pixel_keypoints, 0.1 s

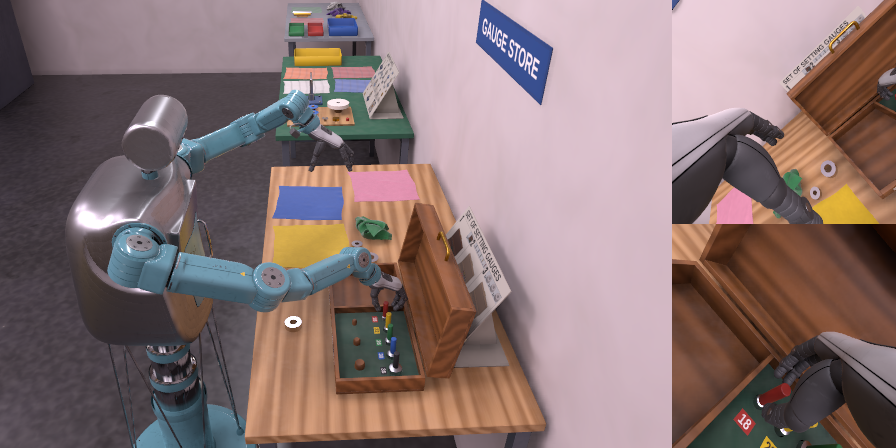R 148 240 1616, 0 85 53, 98 -11 19, 34, tips 15 22 124, 24 71 125, 6 71 125. L -16 -173 1694, 0 85 53, -100 3 -6, 96, tips 15 12 123, 21 -106 124, 4 -106 125. Base. Camera 1143, 0 -84 -53

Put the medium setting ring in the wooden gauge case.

R551559489538611489558607490t500500500i500500500m500500500 L494360500 B500500500
